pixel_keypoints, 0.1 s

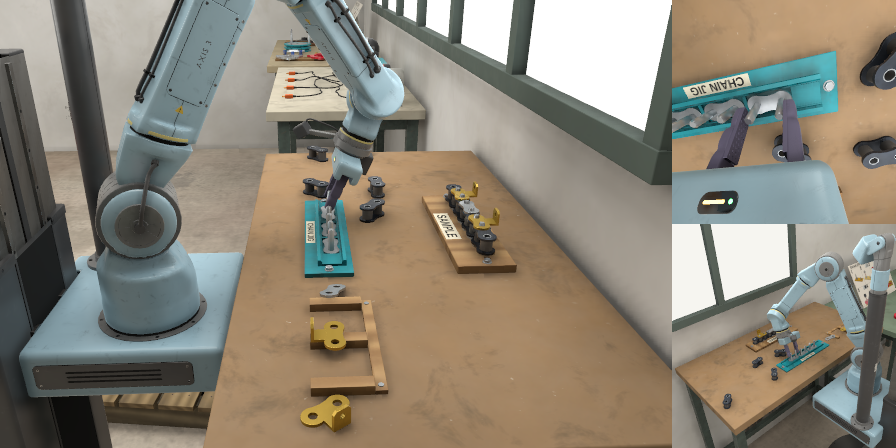R -10 -57 1065, -39 83 39, -4 -44 90, 40. Camera 422, 0 -92 -40

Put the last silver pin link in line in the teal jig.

R519364499494462502493446495
